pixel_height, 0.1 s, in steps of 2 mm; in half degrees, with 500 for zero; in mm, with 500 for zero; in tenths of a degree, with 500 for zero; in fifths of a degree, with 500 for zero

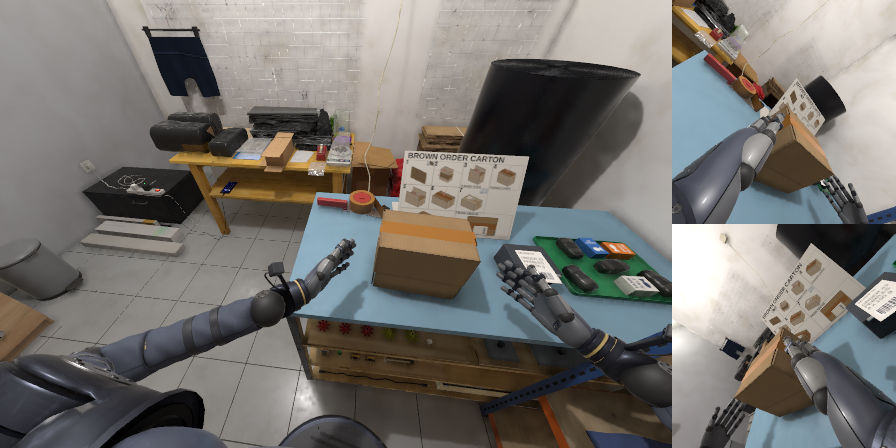R 375 448 252, -96 1 29, 29 12 95, 30, tips 56 104 74, 26 143 97, 4 153 102, -18 145 98, -40 122 85. L 59 448 313, 100 1 -8, -7 -12 -99, 30, tips 56 -104 74, 26 -144 97, 5 -153 102, -18 -145 97, -40 -121 88. Base. Head 17 43. Camera 1401, 0 68 73, 100 0 0

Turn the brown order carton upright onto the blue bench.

R504293475500500500499t500500501i500500500m500500500r500500500l500500500 L362270476500500500499t500500500i500500500m500501500r500500500l500497497 B500500500 E500500
